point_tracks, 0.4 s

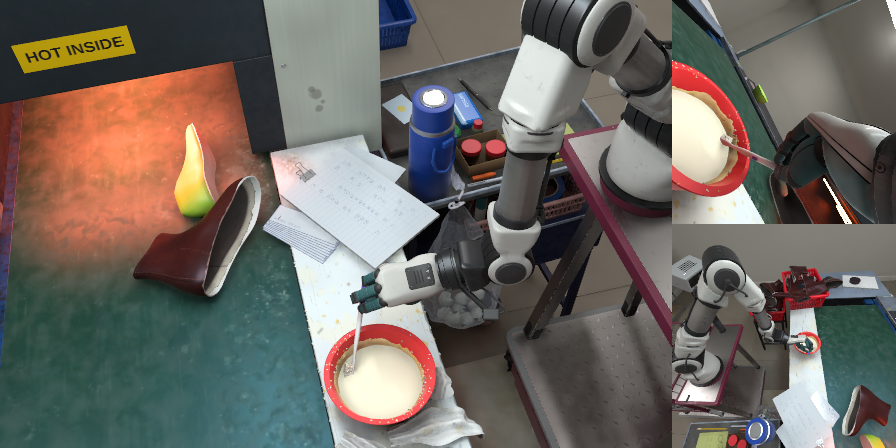R 49 125 1192, -57 27 77, -79 7 -61, 2, tips 16 38 124, 24 54 125, 7 56 125, -10 42 57. Camera 1128, -6 -63 -77
0: (414.7, 285.1, 1.100)
1: (370.9, 299.9, 1.199)
2: (360.5, 301.7, 1.186)
3: (0.016, 0.038, 0.124)
4: (0.024, 0.054, 0.125)
5: (0.007, 0.056, 0.125)
6: (-0.010, 0.042, 0.057)

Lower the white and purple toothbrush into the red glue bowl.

0: (416.9, 307.8, 1.109)
1: (373.0, 316.6, 1.210)
2: (363.6, 318.9, 1.198)
3: (0.015, 0.042, 0.122)
4: (0.023, 0.054, 0.124)
5: (0.006, 0.053, 0.124)
